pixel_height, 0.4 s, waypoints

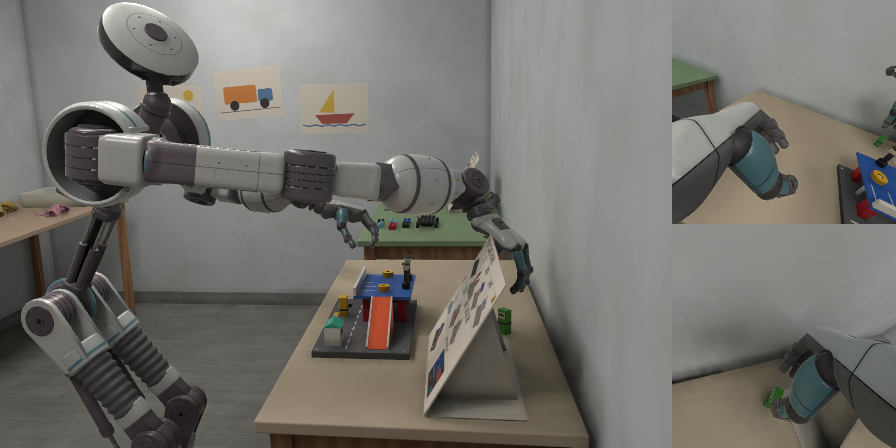R 400 476 1570, 0 100 0, 55 0 -84, 48, tips 21 24 153, 30 92 154, 6 93 154. L 63 456 1993, 30 71 -63, -90 0 -43, 49, tips 21 -23 153, 30 -93 155, 6 -93 154. Base. Camera 601, -1 20 98, 100 4 0

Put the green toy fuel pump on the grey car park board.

R504292101500500499501t500500500i500501500m500500500 L368230158504528501500t500500500i500500500m500501500 B500500500
